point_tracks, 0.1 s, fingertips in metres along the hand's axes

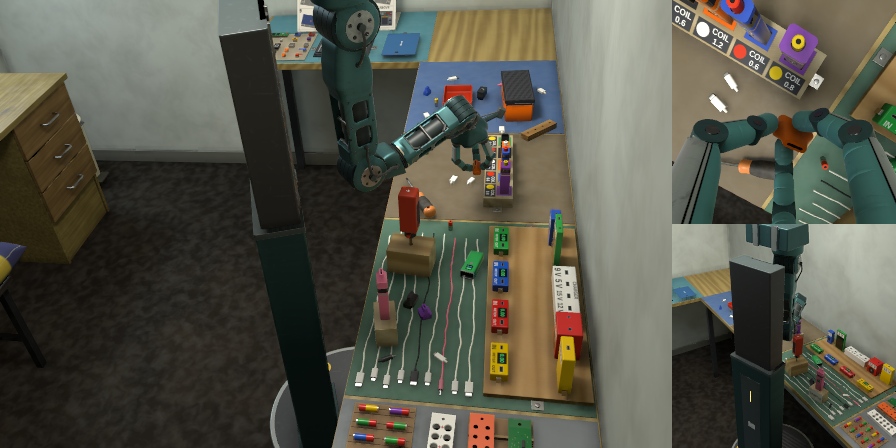R 364 -158 1801, 31 65 70, -16 76 -64, 18, tips 0 -15 151, 16 9 152, -16 9 152. Base. Camera 1148, -10 -79 -61
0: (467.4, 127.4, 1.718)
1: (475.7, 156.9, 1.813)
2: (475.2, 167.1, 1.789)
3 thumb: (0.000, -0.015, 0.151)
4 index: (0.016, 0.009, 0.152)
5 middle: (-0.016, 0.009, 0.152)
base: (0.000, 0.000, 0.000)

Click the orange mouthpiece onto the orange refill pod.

0: (468.0, 126.4, 1.720)
1: (476.1, 158.0, 1.811)
2: (475.8, 164.2, 1.796)
3 thumb: (0.000, -0.011, 0.149)
4 index: (0.004, 0.005, 0.147)
5 middle: (-0.004, 0.005, 0.146)
